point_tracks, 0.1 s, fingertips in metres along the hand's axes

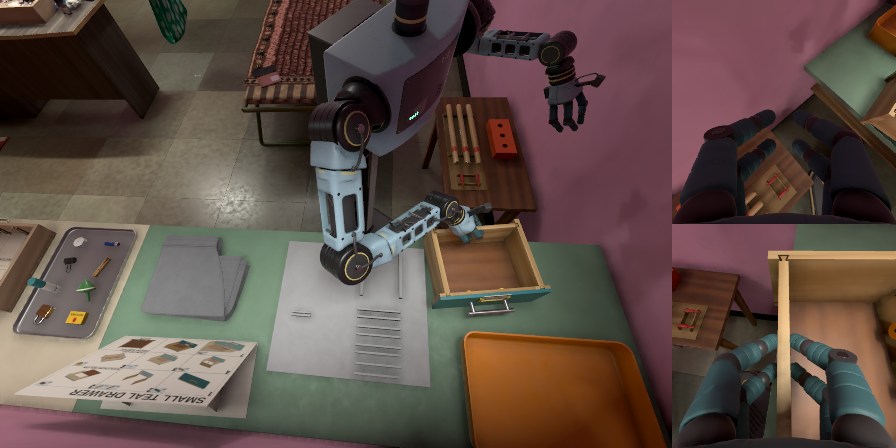R 424 19 926, 69 31 66, 6 88 -48, 7, tips 18 -11 131, 19 11 131, -19 11 131, -19 -12 131. L 695 -298 892, 49 76 43, -72 63 -29, 17, tips 19 17 131, 19 -17 131, -19 -17 131, -19 17 131. Base. Camera 947, -6 -47 -88
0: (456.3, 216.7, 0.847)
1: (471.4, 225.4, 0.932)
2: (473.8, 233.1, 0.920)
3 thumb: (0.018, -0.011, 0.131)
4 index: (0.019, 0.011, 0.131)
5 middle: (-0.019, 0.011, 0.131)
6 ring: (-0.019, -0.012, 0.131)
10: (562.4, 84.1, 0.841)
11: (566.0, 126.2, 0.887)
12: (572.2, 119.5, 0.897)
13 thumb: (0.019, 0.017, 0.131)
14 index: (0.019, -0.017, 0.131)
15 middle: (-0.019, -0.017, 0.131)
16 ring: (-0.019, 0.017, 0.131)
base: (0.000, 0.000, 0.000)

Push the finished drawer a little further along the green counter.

0: (456.9, 217.4, 0.845)
1: (472.3, 227.0, 0.929)
2: (474.2, 232.8, 0.920)
3 thumb: (0.019, 0.015, 0.115)
4 index: (0.019, -0.027, 0.104)
5 middle: (-0.019, -0.024, 0.105)
6 ring: (-0.019, 0.028, 0.103)
10: (562.4, 84.1, 0.841)
11: (565.9, 126.1, 0.887)
12: (572.1, 119.5, 0.897)
13 thumb: (0.019, 0.017, 0.130)
14 index: (0.019, -0.016, 0.131)
16 ring: (-0.019, 0.018, 0.131)
